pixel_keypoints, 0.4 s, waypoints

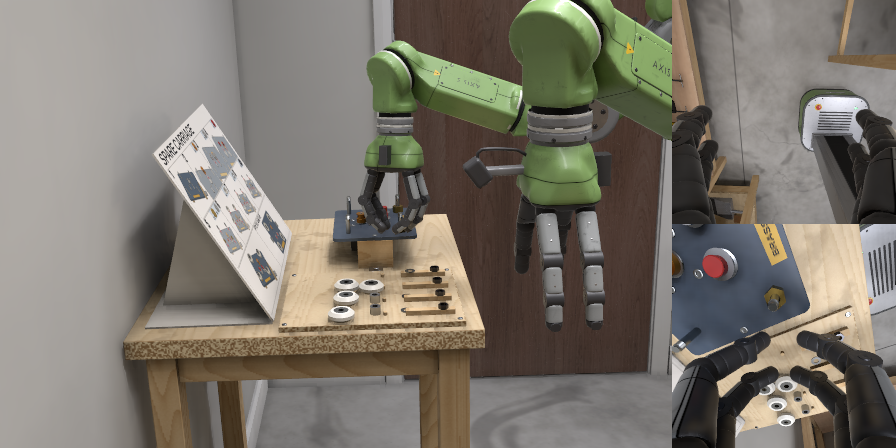R 95 1 1425, -1 99 17, 91 7 -40, 23, tips 18 -19 147, 18 20 147, -18 13 145, -18 -13 145. L 219 62 858, 5 95 30, 1 -30 95, 126, tips 18 74 147, 18 -74 147, -18 -74 147, -18 74 147. Base. Camera 1336, -5 -95 -30

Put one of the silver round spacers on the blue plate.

R545431420534546421564543433t500499500i500500500m500506502r500494502 L720419499700556499735636499 B500500500
